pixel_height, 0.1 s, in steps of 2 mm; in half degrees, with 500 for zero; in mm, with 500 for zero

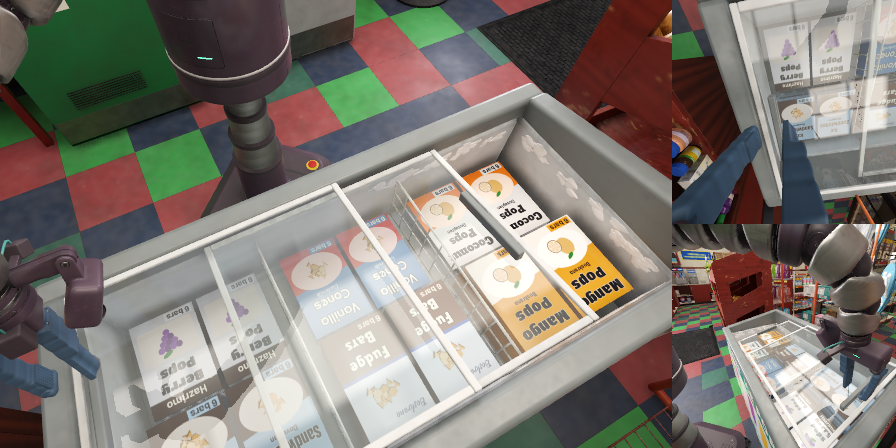R -370 654 124, 11 97 -21, 89 0 46, 39. Camera 1540, 0 87 49, 100 0 0

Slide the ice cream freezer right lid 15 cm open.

R093374431499500499500
